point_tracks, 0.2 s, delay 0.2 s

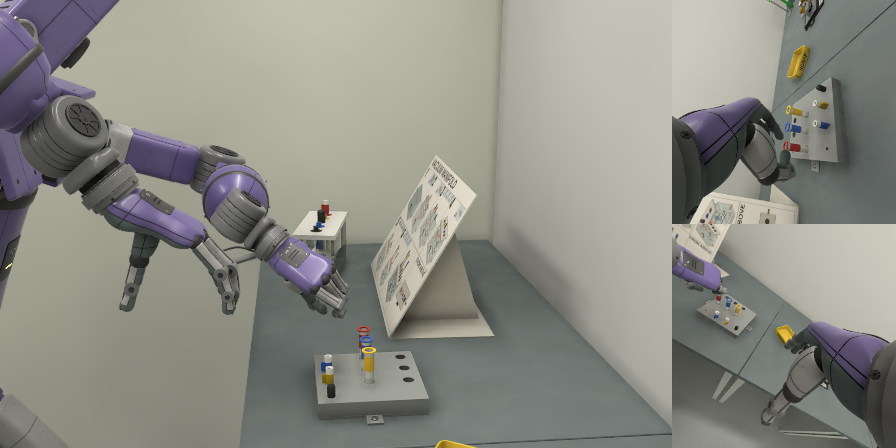R -184 88 833, 2 97 26, 100 -3 5, 96, tips 15 -12 123, 21 106 124, 4 106 125, -13 107 122. L -4 146 1145, 51 73 45, -60 -6 80, 11, tips 17 -29 106, 17 -65 108, 6 -44 74, -10 -40 66. Base. Camera 537, -2 -97 -26
0: (169.7, 198.4, 0.802)
1: (127.1, 300.6, 0.830)
2: (227.5, 297.0, 0.836)
3: (0.015, -0.012, 0.123)
4: (0.021, 0.106, 0.124)
5: (0.004, 0.106, 0.125)
6: (-0.013, 0.107, 0.122)
10: (292.5, 261.1, 1.092)
11: (327.1, 312.7, 1.157)
12: (338.6, 315.8, 1.133)
13: (0.017, -0.029, 0.106)
14: (0.017, -0.065, 0.108)
15: (0.006, -0.044, 0.074)
16: (-0.010, -0.040, 0.066)
base: (0.000, 0.000, 0.000)

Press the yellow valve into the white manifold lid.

0: (169.7, 198.5, 0.801)
1: (127.1, 300.6, 0.829)
2: (227.5, 297.0, 0.836)
10: (290.9, 308.7, 1.029)
11: (327.6, 360.3, 1.095)
12: (339.8, 364.3, 1.071)
14: (0.017, -0.065, 0.107)
